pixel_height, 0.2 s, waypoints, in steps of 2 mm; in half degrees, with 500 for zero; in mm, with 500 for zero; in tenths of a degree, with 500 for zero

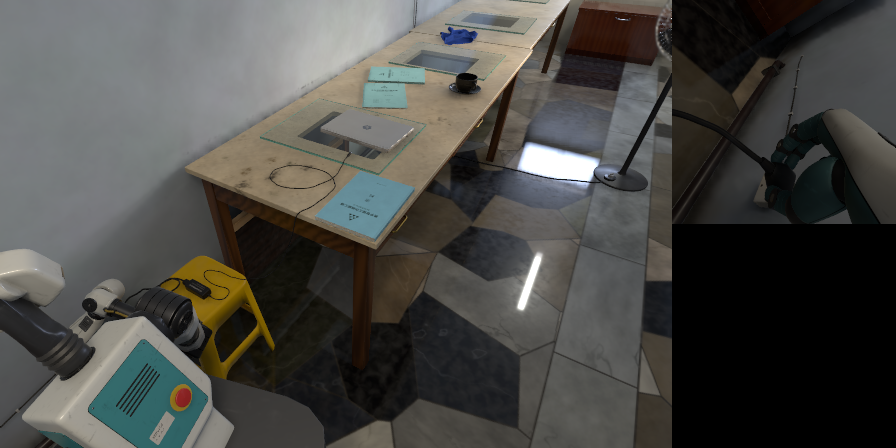R -828 1146 753, -30 94 17, -53 -2 -85, 22, tips 15 28 124, 24 64 125, 6 67 125, -10 43 56, -22 42 51. Base. Camera 1579, -1 65 76, 100 2 0

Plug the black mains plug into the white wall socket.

R094347196501499502485t504526491i498487496m500486494r500500500l501499500 B500500500
